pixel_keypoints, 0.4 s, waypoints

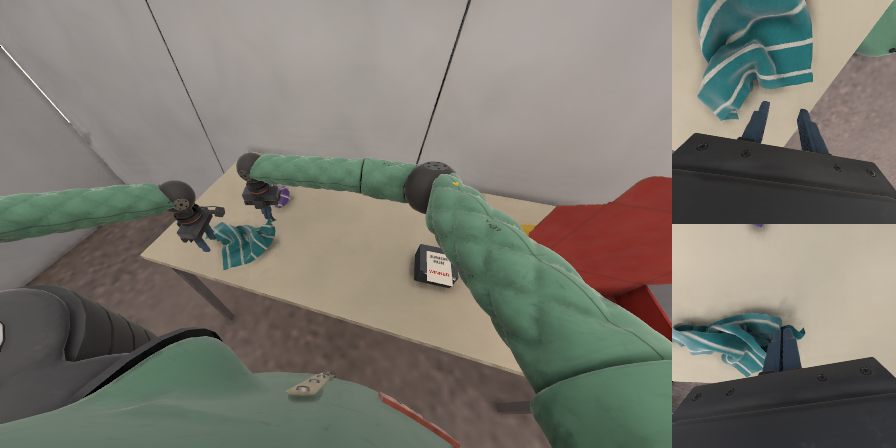R -250 -32 827, 0 65 76, 100 0 0, 1. L -431 63 761, 0 66 75, -2 75 -66, 40. Base. Head 17 49. Camera 717, 0 -65 -76

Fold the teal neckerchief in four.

R423448502428485501437485501 L365508534380550533381530529 B500501500 E499500
